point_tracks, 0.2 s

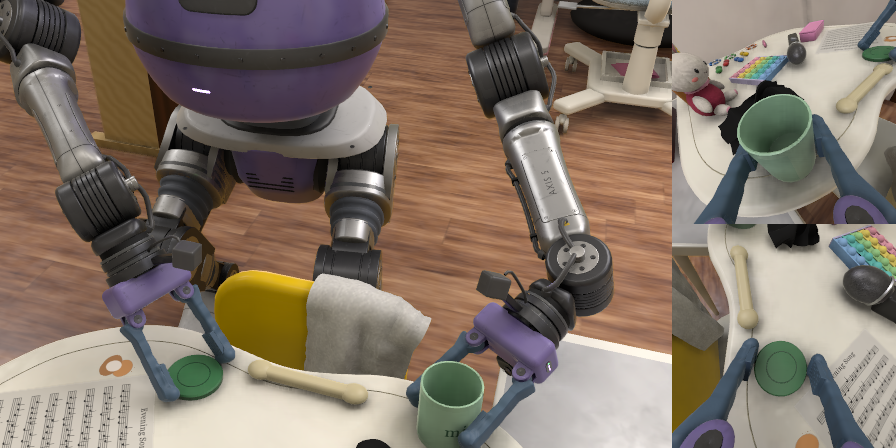R -156 159 810, 48 88 8, -68 42 -60, 62. L 112 192 746, -72 65 -23, -61 -45 65, 59. Camera 615, 0 -82 -57
0: (139.2, 272.4, 0.801)
1: (222.0, 347.8, 0.835)
2: (163.2, 387.9, 0.786)
10: (524.0, 331.1, 0.774)
11: (418.6, 389.0, 0.772)
12: (473.8, 437.1, 0.721)

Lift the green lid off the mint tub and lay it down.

0: (140.5, 273.3, 0.801)
1: (228.6, 345.0, 0.841)
2: (156.4, 393.8, 0.782)
10: (524.6, 332.3, 0.774)
11: (409.6, 381.3, 0.782)
12: (484.4, 447.8, 0.712)
